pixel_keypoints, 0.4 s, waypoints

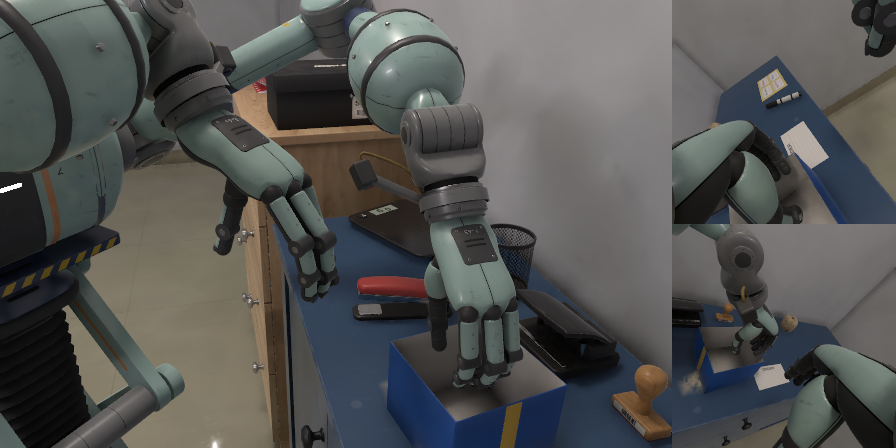R -58 32 498, 0 91 42, 85 22 -48, 96, tips 15 -12 123, 21 106 124, 4 106 125, -13 107 122. L 114 131 540, -3 88 48, -30 -46 83, 36, tips 15 -21 124, 21 -72 125, 4 -73 125, -12 -73 122. Camera 469, 0 -91 -42

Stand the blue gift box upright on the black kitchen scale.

R428358500 L568489648592598630616639630t500500500i500500500m500500500r500500500
